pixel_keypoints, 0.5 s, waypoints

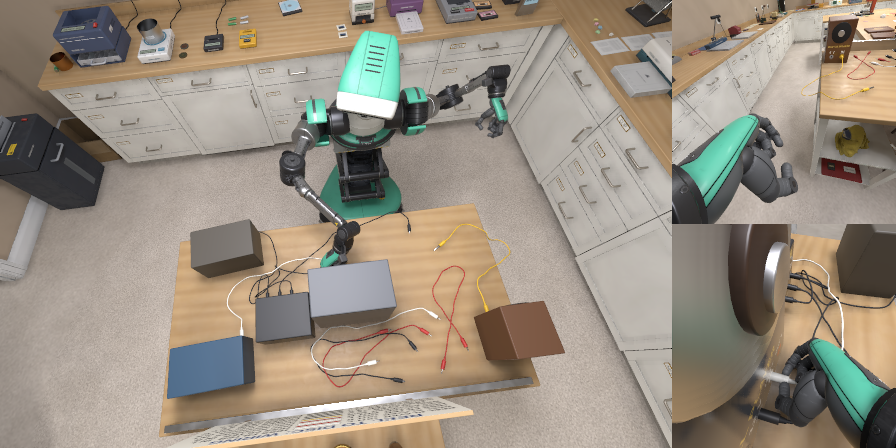R 5 202 1098, 33 77 54, -94 19 29, 3, tips 15 34 106, 18 58 109, 7 46 63, -10 44 55, -22 42 51. L 594 -363 1209, -33 64 69, -62 -70 36, 15, tips 17 -26 106, 17 -68 107, 6 -43 75, -10 -40 66, -21 -39 59. Base. Camera 1110, -5 -42 -90

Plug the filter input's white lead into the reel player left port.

R486529495502564494494566497t501492500i499511499m500498507r500497504l501498504 L668326500644364498648369501t500500500i500501500m500500499r500500500l501500500 B499500500
